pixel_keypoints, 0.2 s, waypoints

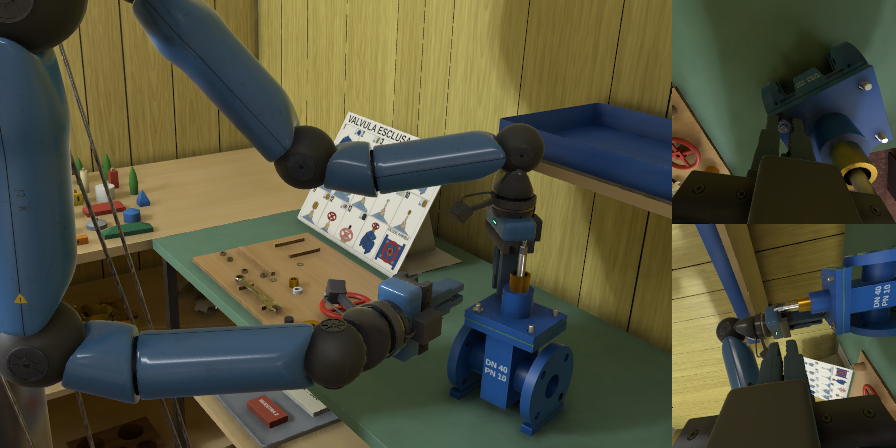R 151 90 1025, 69 -25 68, -2 93 36, 7. L 267 96 1230, -2 93 37, 11 37 -92, 14. Base. Camera 1497, 2 -93 -37

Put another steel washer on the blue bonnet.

R554646500613584499611616501 L673488502668599503662586500
